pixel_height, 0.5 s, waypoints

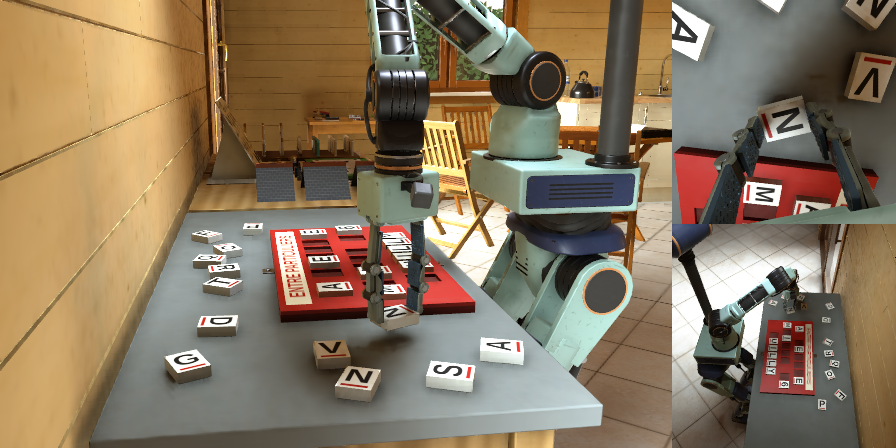R 81 316 862, 0 100 1, -86 0 -51, 53. Base. Camera 359, 0 23 97, 100 0 0

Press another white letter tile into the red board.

R354253066500522499491 B500500500
